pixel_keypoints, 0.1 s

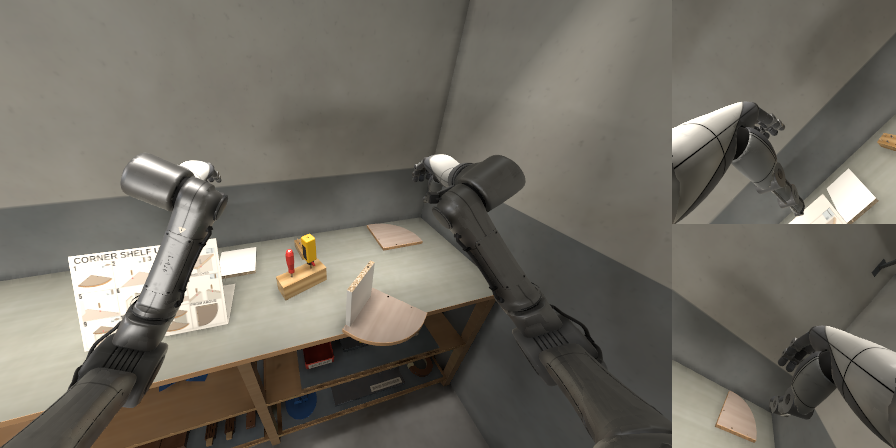R 236 -98 632, -1 35 94, -14 -93 35, 48, tips 13 18 134, 25 83 135, 7 82 135, -12 83 131. L -331 -71 609, -23 46 86, 6 89 -46, 104, tips 9 10 133, 25 -112 135, 6 -113 135, -11 -113 131. Base. Head -7 32. Camera 725, 0 -85 -53

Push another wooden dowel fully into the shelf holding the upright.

R604406499588460501581431497t500500500i500500500m500500500 L362413498370489499379430499t500500500i500500500m500500500 B523530440
